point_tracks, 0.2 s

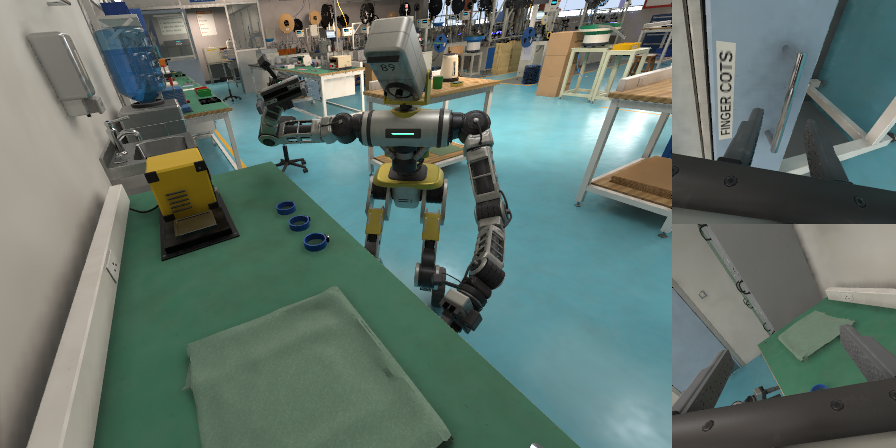R -138 -315 786, 12 57 -81, -94 34 10, 110. L 221 271 687, -65 73 -20, 49 60 63, 42. Camera 663, -8 -85 -52
0: (281.7, 89.2, 0.883)
1: (304.5, 89.9, 0.779)
2: (257.7, 109.1, 0.792)
10: (464.5, 302.4, 0.711)
11: (437.9, 349.4, 0.706)
12: (429.9, 339.5, 0.667)

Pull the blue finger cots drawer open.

10: (458.4, 310.8, 0.706)
11: (431.7, 358.2, 0.702)
12: (423.3, 348.7, 0.663)
